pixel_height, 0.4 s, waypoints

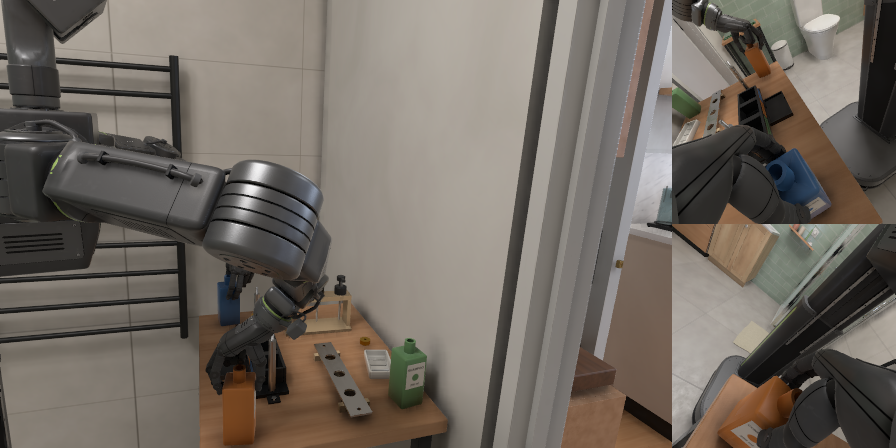R -140 419 621, 0 100 0, -99 0 -12, 45, tips 13 9 105, 20 67 105, 6 67 105, -8 34 54, -18 33 48. L -256 427 1038, -28 96 7, -42 -19 89, 45, tips 13 -10 105, 20 -67 105, 6 -68 105, -8 -33 53, -17 -33 48. Base. Camera 517, 1 23 97, 100 -4 0

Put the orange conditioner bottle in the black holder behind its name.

R237376112500501499484t501522496i499487498m499488497r500500497l500500497 L228289091500500500485t501480496i499513498m499511497r500500497l500500498 B500500500
